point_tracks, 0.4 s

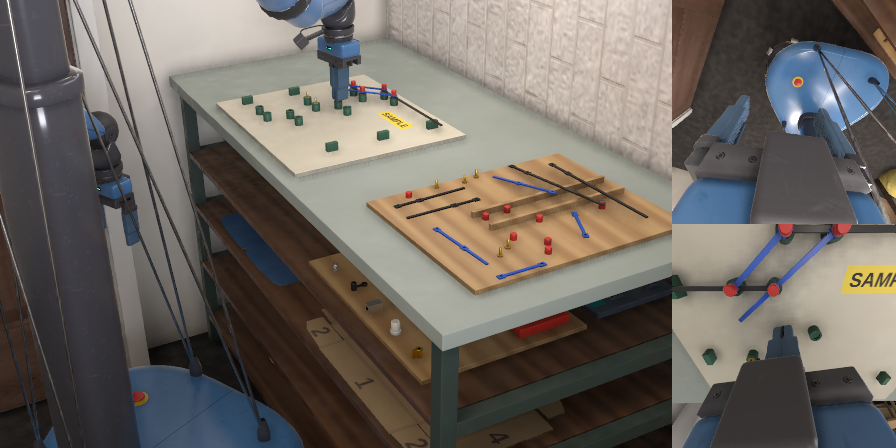R 9 -286 2030, 3 89 46, 59 36 -73, 3. L -454 15 1908, 4 89 46, 79 26 -56, 94. Base. Camera 1508, -4 -89 -46
0: (337.4, 39.1, 1.975)
1: (335.9, 91.3, 2.039)
2: (342.2, 94.0, 2.022)
10: (106.0, 177.5, 1.853)
11: (133.1, 237.8, 1.876)
12: (97.0, 223.2, 1.940)
base: (0.000, 0.000, 0.000)

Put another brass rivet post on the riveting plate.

0: (337.4, 39.7, 1.976)
1: (333.4, 90.7, 2.046)
2: (344.8, 95.6, 2.016)
10: (106.1, 177.5, 1.853)
11: (133.2, 237.8, 1.876)
12: (97.1, 223.2, 1.940)
